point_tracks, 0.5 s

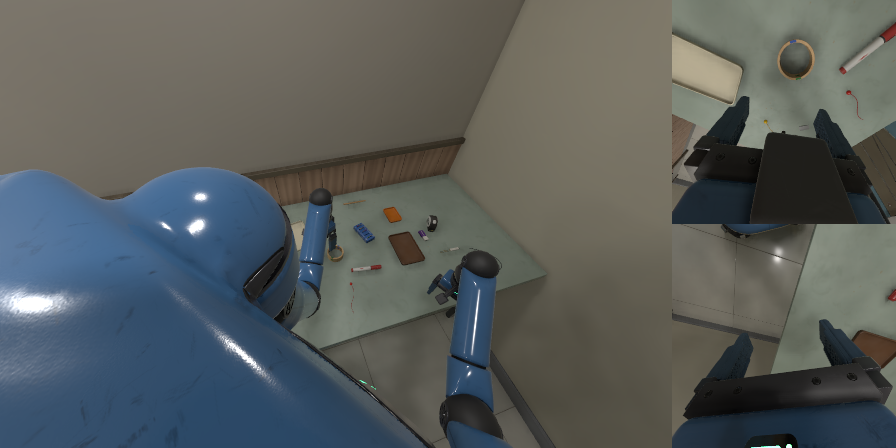R 351 248 718, 0 65 76, -67 -56 48, 94. L -49 63 911, 0 65 76, 67 56 -48, 94. Base. Camera 885, 0 -65 -76
0: (460.6, 283.5, 0.627)
1: (461.5, 313.7, 0.690)
2: (429.1, 287.8, 0.745)
10: (321.5, 218.9, 0.820)
11: (332.2, 247.1, 0.884)
12: (314.0, 230.5, 0.939)
base: (0.000, 0.000, 0.000)

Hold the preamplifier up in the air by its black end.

10: (321.6, 218.9, 0.821)
11: (332.2, 247.1, 0.884)
12: (314.1, 230.5, 0.939)
base: (0.085, -0.030, 0.012)
